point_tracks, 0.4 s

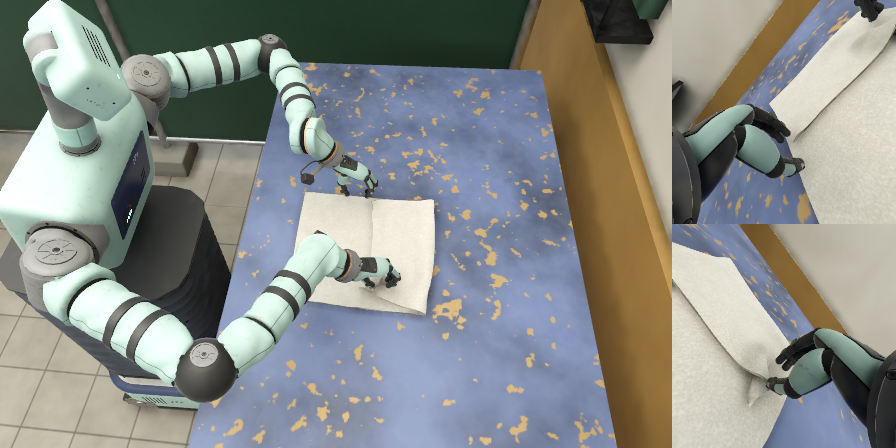R 93 124 1050, 20 55 81, 97 -22 -10, 21, tips 13 22 104, 17 57 105, 3 56 105. L 50 -74 1174, 8 57 82, -99 -3 12, 35, tips 13 -16 104, 18 -63 105, 4 -63 105. Base. Camera 979, -4 -57 -82
0: (370.6, 253.1, 0.953)
1: (369.2, 283.3, 1.052)
2: (388.3, 279.3, 1.048)
3: (0.013, 0.022, 0.104)
4: (0.017, 0.057, 0.105)
5: (0.003, 0.056, 0.105)
10: (353.5, 157.8, 1.076)
11: (344.5, 191.7, 1.178)
12: (367.6, 192.2, 1.171)
13: (0.013, -0.016, 0.104)
14: (0.018, -0.063, 0.105)
15: (0.004, -0.063, 0.105)
base: (0.000, 0.000, 0.000)

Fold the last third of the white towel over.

0: (369.3, 253.4, 0.961)
1: (367.8, 283.5, 1.061)
2: (393.0, 280.7, 1.050)
3: (0.013, 0.015, 0.104)
4: (0.017, 0.064, 0.105)
5: (0.003, 0.064, 0.105)
10: (368.9, 162.8, 1.083)
11: (358.5, 196.1, 1.185)
12: (381.7, 196.6, 1.178)
13: (0.013, -0.015, 0.104)
14: (0.017, -0.063, 0.105)
15: (0.004, -0.063, 0.106)
